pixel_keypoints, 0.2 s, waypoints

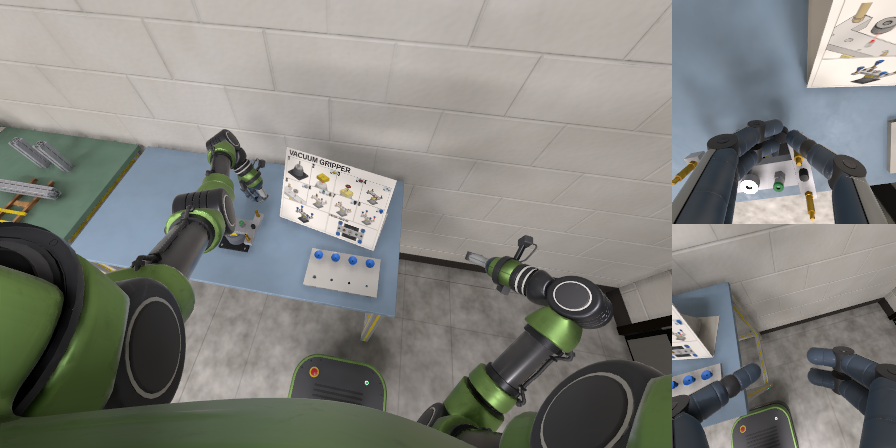R 397 96 687, 23 -6 97, 93 32 -20, 44, tips 0 -31 129, 12 30 131, -12 30 131. L -293 -98 1004, -5 49 87, 87 46 -21, 5, tips 0 11 144, 12 -10 146, -12 -12 146. Base. Camera 969, 0 -52 -85

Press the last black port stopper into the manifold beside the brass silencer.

R672571500642549499665560501t500500500i500500500m500500500 L391426485402459487399459482t500491496i500507497m500508497 B500500500
